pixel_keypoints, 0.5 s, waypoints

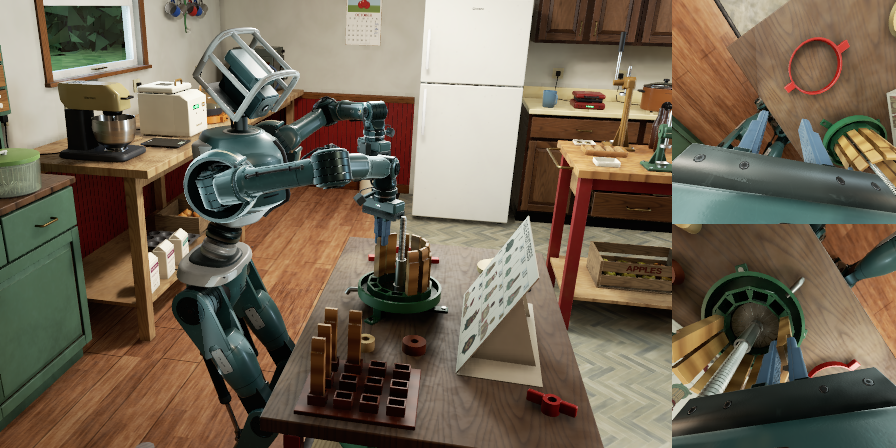R 127 44 1709, -3 94 34, -75 -24 62, 11. L 117 -150 1958, -1 94 33, 59 28 -76, 44. Base. Camera 799, 2 -94 -34

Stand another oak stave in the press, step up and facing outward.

R547461500552525496537519504 L537373500 B500500500
